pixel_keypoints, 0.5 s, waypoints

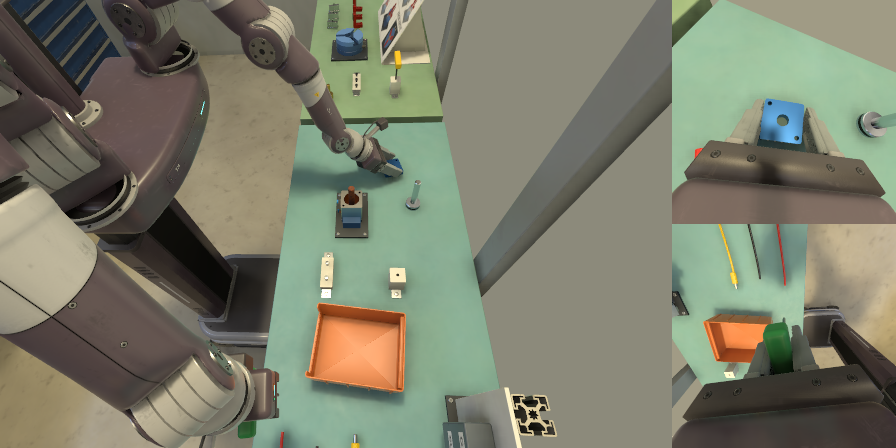R -112 252 450, 6 53 85, -99 11 0, 24. L 171 -179 956, 76 19 63, 22 83 -52, 55. Base. Camera 1602, -6 -53 -85

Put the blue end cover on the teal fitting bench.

R391755500428762500413766500 L528391502560429496551393508 B500500500
